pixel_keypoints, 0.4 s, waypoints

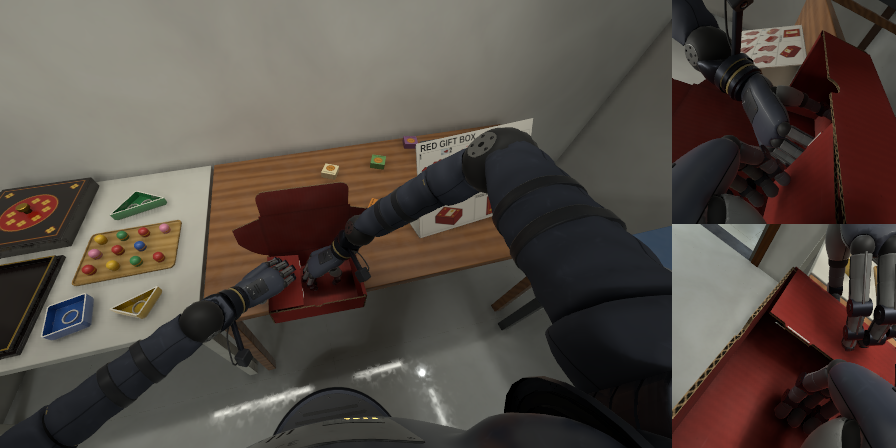R -31 170 743, 6 64 77, -98 18 -7, 40, tips 15 19 124, 21 74 125, 4 75 125, -13 75 122, -27 77 109. L -150 152 677, -1 9 100, -84 53 -6, 56, tips 15 -11 124, 21 -84 126, 4 -81 125, -12 -79 122, -28 -81 109. Base. Head -9 52. Camera 1486, 0 -62 -78

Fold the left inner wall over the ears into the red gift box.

R484557512500586509477595509t500500500i500501500m499517504l500500500 L434579533433588520453578523t500493500i500503500m500501499r500501500l500500500 B500500500 E501500
